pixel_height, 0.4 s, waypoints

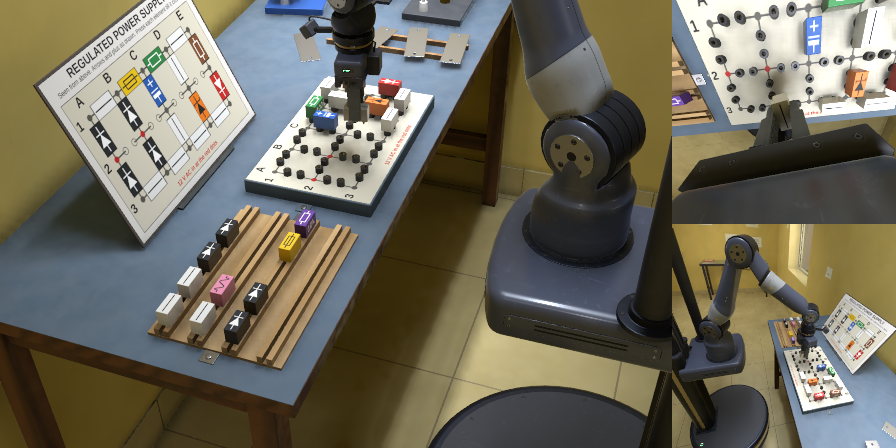R 2 808 1327, 1 100 0, 20 0 98, 19. Base. Camera 909, -3 62 78, 100 4 0

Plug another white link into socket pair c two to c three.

R362110069501519500491
